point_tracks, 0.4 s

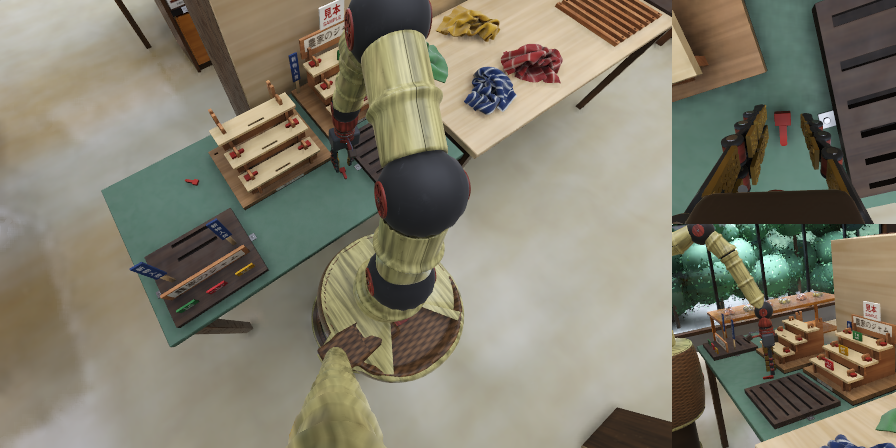R 25 -227 1037, -1 36 93, 94 -32 13, 40. Base. Camera 911, 0 -36 -93
0: (342.8, 141.5, 0.925)
1: (334.3, 164.2, 1.033)
2: (349.3, 159.5, 1.041)
base: (0.000, 0.000, 0.000)

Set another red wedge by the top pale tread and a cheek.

0: (342.2, 141.6, 0.924)
1: (333.7, 164.3, 1.033)
2: (348.8, 159.6, 1.040)
